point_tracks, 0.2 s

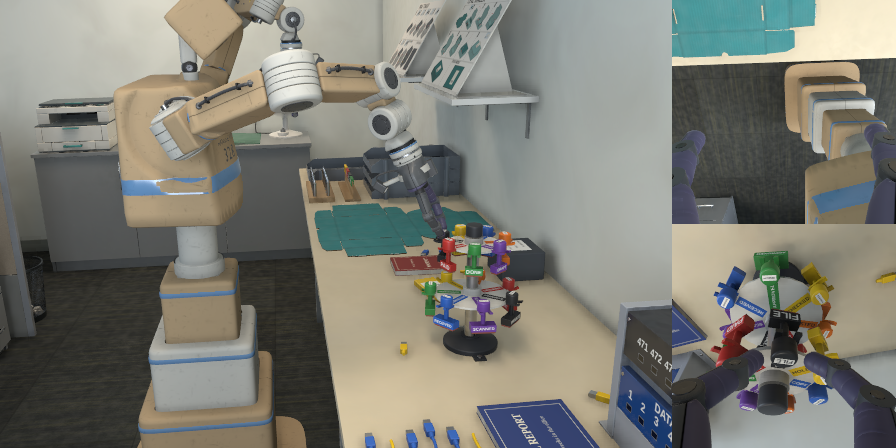R 207 7 1285, 44 88 18, 24 -31 92, 32, tips 0 -25 146, 0 24 147. L -117 -320 1801, 2 96 30, 9 29 -95, 126, tips 0 75 146, 0 -74 147. Base. Camera 635, -3 -96 -29
0: (414.1, 172.2, 1.264)
1: (438.3, 230.5, 1.261)
2: (440.8, 222.2, 1.310)
3: (0.000, -0.025, 0.146)
4: (0.000, 0.024, 0.147)
10: (291.1, 63.2, 1.766)
11: (293.9, 111.0, 1.732)
12: (292.1, 104.5, 1.871)
13: (0.000, 0.075, 0.146)
14: (0.000, -0.074, 0.147)
base: (0.000, 0.000, 0.000)

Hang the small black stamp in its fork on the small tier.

0: (400.6, 162.7, 1.270)
1: (423.5, 223.8, 1.249)
2: (428.7, 210.1, 1.333)
3: (0.000, -0.049, 0.146)
4: (0.000, 0.048, 0.147)
10: (291.0, 63.1, 1.766)
11: (293.8, 111.0, 1.732)
12: (292.0, 104.5, 1.871)
